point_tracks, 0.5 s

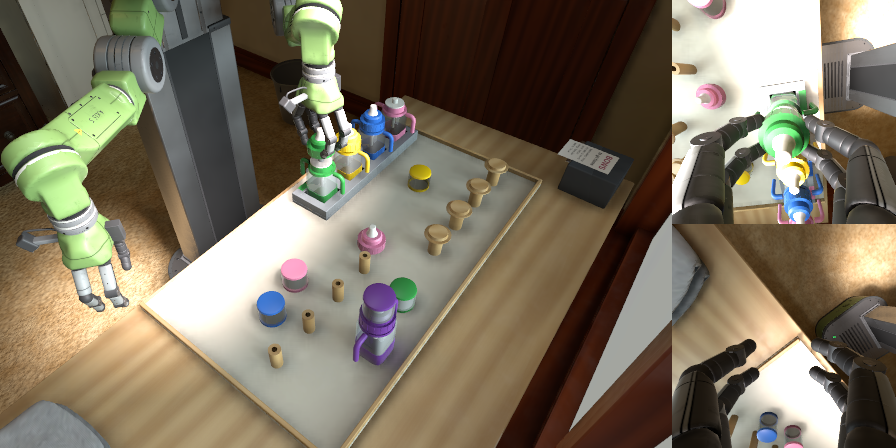R -370 99 792, 0 69 72, -23 -70 67, 60, tips 19 -38 147, 18 38 146, -18 38 146, -18 -38 146. L -30 -168 980, 1 69 72, -67 -53 52, 42, tips 19 29 146, 18 -29 146, -18 -28 146, -18 28 146. Base. Camera 760, 0 -69 -72
0: (84.1, 233.8, 0.705)
1: (109.8, 302.3, 0.765)
2: (113.7, 264.2, 0.819)
3: (0.019, -0.038, 0.147)
4: (0.018, 0.038, 0.146)
5: (-0.018, 0.038, 0.146)
6: (-0.018, -0.038, 0.146)
10: (318.4, 89.0, 0.893)
11: (310.6, 134.7, 0.996)
12: (330.3, 148.2, 0.964)
13: (0.019, 0.029, 0.146)
14: (0.018, -0.029, 0.146)
15: (-0.018, -0.028, 0.146)
16: (-0.018, 0.028, 0.146)
base: (0.000, 0.000, 0.000)

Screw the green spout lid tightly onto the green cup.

0: (84.1, 234.1, 0.705)
1: (109.8, 302.7, 0.764)
2: (113.7, 264.4, 0.819)
3: (0.019, -0.038, 0.146)
4: (0.018, 0.039, 0.146)
6: (-0.018, -0.039, 0.146)
10: (322.0, 109.3, 0.895)
11: (314.1, 146.2, 1.004)
12: (329.0, 159.4, 0.985)
13: (0.018, 0.017, 0.142)
14: (0.018, -0.011, 0.140)
15: (-0.018, -0.010, 0.141)
16: (-0.018, 0.011, 0.140)
